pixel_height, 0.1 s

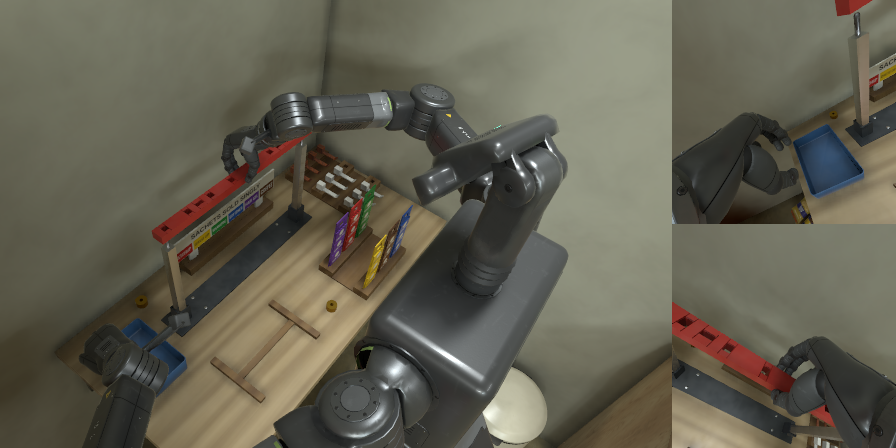R -116 800 838, -4 100 -5, -81 0 58, 22, tips 15 27 124, 24 65 125, 6 64 126, -10 42 56, -22 42 51. L -286 924 461, -1 98 22, 80 14 -58, 35, tips 15 -22 124, 24 -72 126, 7 -72 125, -10 -40 66, -21 -39 59. Base. Camera 1127, 8 74 66, 99 -11 0

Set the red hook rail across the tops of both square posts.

R240174322500500500485t502523493i498489497m500488495r500499500l500500500 L124354203t500501500i500500500m500500500r500500500l500500500 B500500500
